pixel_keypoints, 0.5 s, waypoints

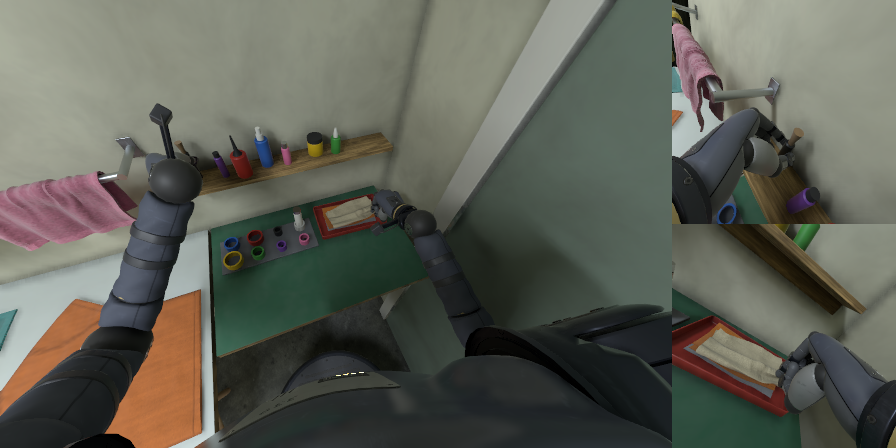R 126 -46 747, -19 25 95, -27 -94 19, 0, tips 21 44 80, 18 48 124, 6 44 74, -10 40 66, -23 39 59. L -362 -158 549, 3 -36 93, 100 2 -2, 2, tips 15 -35 124, 16 -61 125, 6 -44 67, -10 -40 60, -21 -40 54. Base. Camera 651, 0 -59 -81

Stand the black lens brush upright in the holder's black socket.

R551459500t500500501i500499500m500500501r500500501l500500500 L308417447353407458347406457t501490497i501508498m500499495r500499497l500498497 B500500500
